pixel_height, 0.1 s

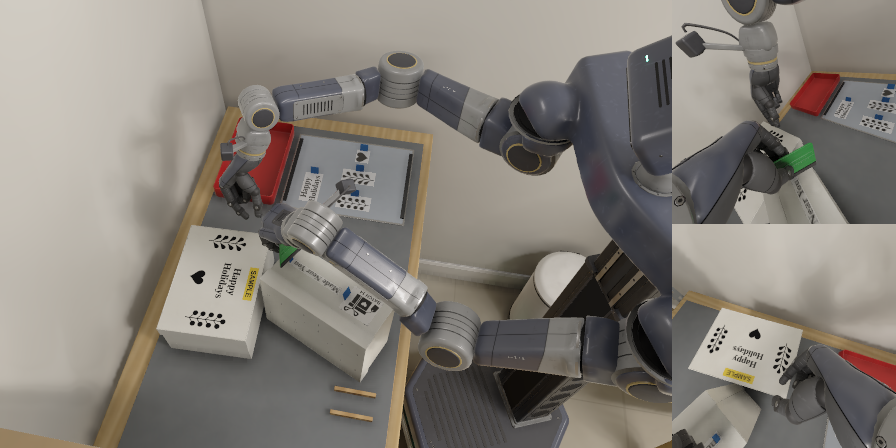R -174 971 661, 34 81 -48, -86 48 20, 8, tips 15 30 124, 15 64 125, 6 44 74, -10 40 66, -21 39 59. L -74 935 579, 14 98 11, 74 -3 -67, 1, tips 15 -39 124, 20 -55 126, 4 -55 125, -13 -54 121, -29 -51 109. Base. Camera 1209, 1 84 55, 100 -1 0

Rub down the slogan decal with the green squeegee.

R250212238500500500501t500500500i499500500m500500500r500500499l500500500 L295237272502500500499t499485494i500513495m500501499r500501500l500500500 B500500500
